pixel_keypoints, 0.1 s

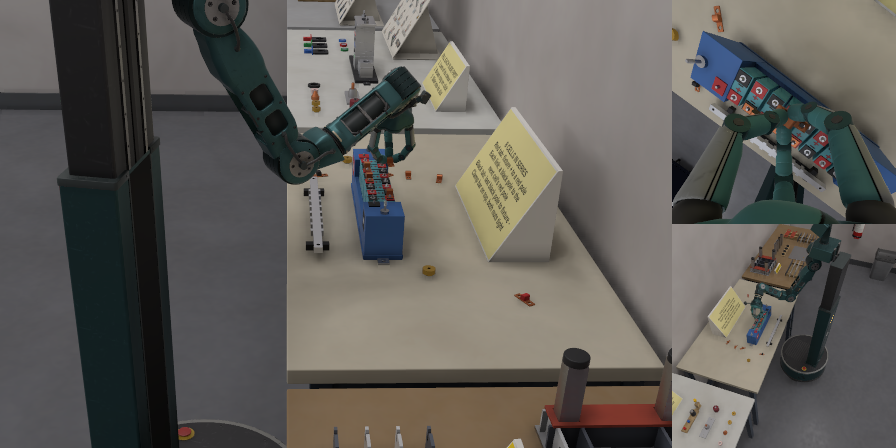R 120 -154 1923, -1 72 69, 10 69 -72, 6, tips 0 -4 150, 12 7 152, -14 8 152. Base. Camera 856, 3 -90 -44

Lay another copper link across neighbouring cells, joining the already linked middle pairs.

R551338507546395507547404510t500503498i488495493m513495493
